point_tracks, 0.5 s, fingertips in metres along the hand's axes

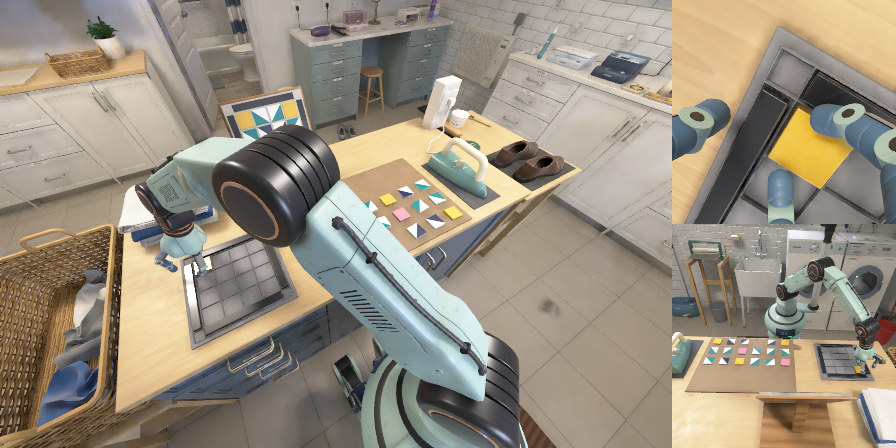R -398 111 624, -24 67 70, 87 -17 46, 53, tips 0 -45 146, 27 12 149, -28 13 150. Base. Camera 601, 0 -61 -79
0: (181.6, 235.4, 0.540)
1: (176.4, 266.3, 0.607)
2: (207.1, 259.5, 0.641)
3 thumb: (0.000, -0.045, 0.146)
4 index: (0.027, 0.012, 0.149)
5 middle: (-0.028, 0.013, 0.150)
base: (0.000, 0.000, 0.000)

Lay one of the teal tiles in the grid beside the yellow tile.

0: (197.0, 221.6, 0.528)
1: (187.0, 255.4, 0.592)
2: (223.1, 247.7, 0.632)
3 thumb: (0.000, -0.041, 0.146)
4 index: (0.036, 0.020, 0.147)
5 middle: (-0.035, 0.020, 0.146)
